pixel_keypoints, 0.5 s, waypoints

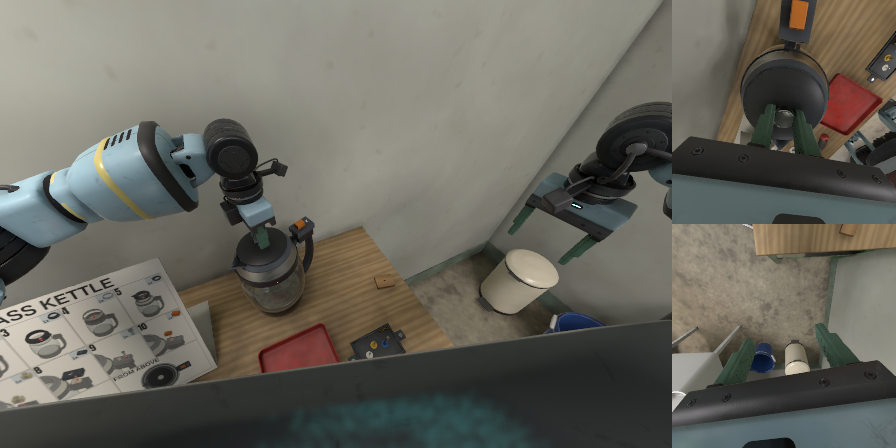R 389 35 443, 1 70 72, -59 -57 57, 80. L -165 30 503, -2 69 72, 63 57 -53, 24. Base. Camera 642, 0 -70 -72

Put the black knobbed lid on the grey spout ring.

R749451499 L409453496426522509422514485 B500500500
